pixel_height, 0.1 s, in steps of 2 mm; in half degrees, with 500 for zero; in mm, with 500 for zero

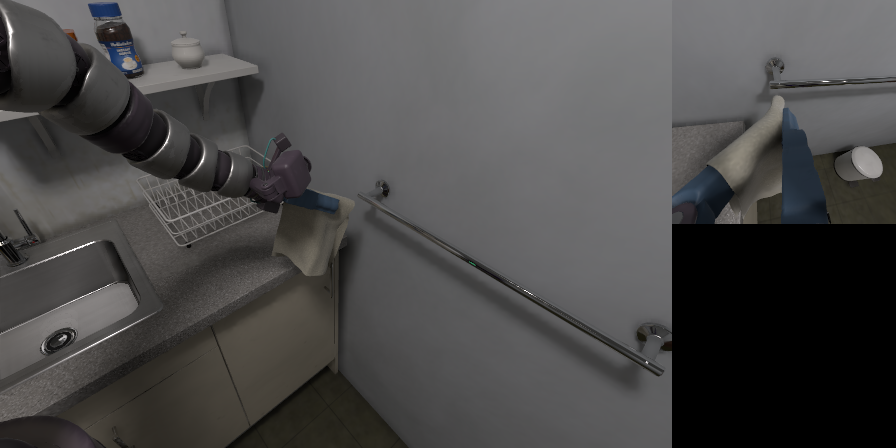R -12 430 623, 74 55 40, 59 -22 -78, 2. Camera 1594, 0 61 79, 100 0 0

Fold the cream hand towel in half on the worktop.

R337213579515513500498
